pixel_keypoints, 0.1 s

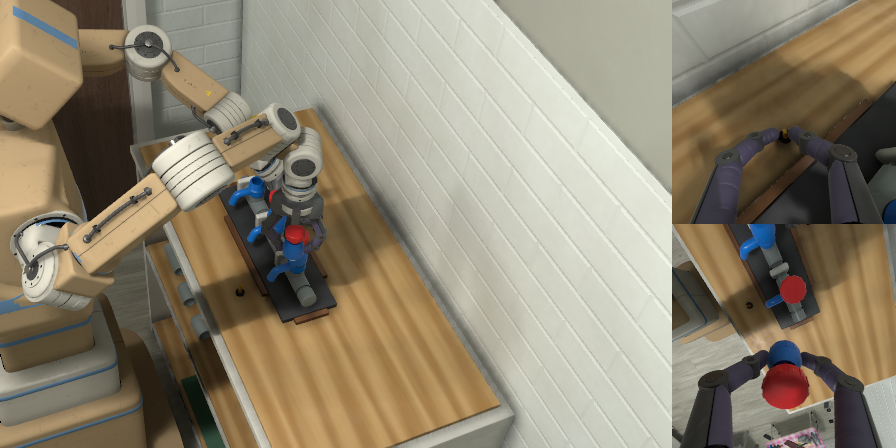R -78 40 1688, -10 66 74, 99 11 4, 31, tips 0 -23 145, 0 24 146. L -44 -12 1987, 58 65 49, -22 71 -67, 10, tips 0 13 146, 0 -13 146. Base. Camera 1512, 10 -67 -74

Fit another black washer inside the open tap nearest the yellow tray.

R461465500447530500466532500t500537479i500448465 L446434500477495501481485499t500495500i500503500 B500500500
